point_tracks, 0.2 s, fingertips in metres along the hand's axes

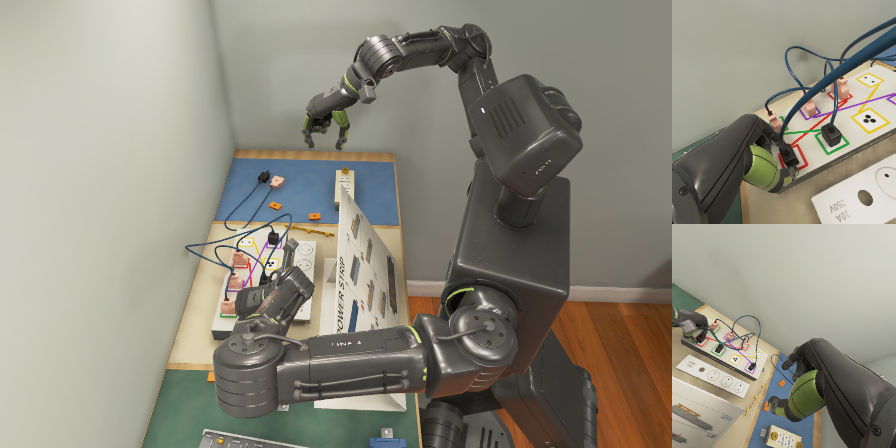R -24 -178 1035, -2 72 69, -100 -8 5, 29, tips 15 16 124, 15 77 125, 6 44 75, -10 41 65, -21 39 59. L -174 199 1091, 6 48 88, 100 2 -8, 15, tips 17 -26 124, 16 -67 125, 7 -45 63, -10 -43 56, -22 -42 51. Base. Camera 1768, 1 -72 -70
0: (324.3, 92.2, 0.952)
1: (335.1, 142.9, 1.034)
2: (312.9, 141.4, 1.037)
3 thumb: (0.015, 0.016, 0.124)
4 index: (0.015, 0.077, 0.125)
5 middle: (0.006, 0.044, 0.075)
6 ring: (-0.010, 0.041, 0.065)
7 little: (-0.021, 0.039, 0.059)
10: (248.5, 290.7, 0.986)
11: (267.2, 309.4, 1.089)
12: (252.3, 308.8, 1.092)
13 thumb: (0.017, -0.026, 0.124)
14 index: (0.016, -0.067, 0.125)
15 middle: (0.007, -0.045, 0.063)
16 ring: (-0.010, -0.043, 0.056)
17 little: (-0.022, -0.042, 0.051)
base: (0.000, 0.000, 0.000)

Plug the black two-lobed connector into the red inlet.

0: (324.7, 92.2, 0.952)
1: (335.3, 142.9, 1.034)
2: (313.2, 141.3, 1.037)
4 index: (0.015, 0.078, 0.125)
6 ring: (-0.010, 0.041, 0.066)
10: (247.6, 288.4, 0.976)
11: (268.9, 307.5, 1.080)
12: (249.4, 306.7, 1.083)
13 thumb: (0.016, -0.019, 0.124)
14 index: (0.016, -0.076, 0.125)
15 middle: (0.007, -0.044, 0.069)
16 ring: (-0.010, -0.041, 0.062)
17 little: (-0.021, -0.040, 0.056)
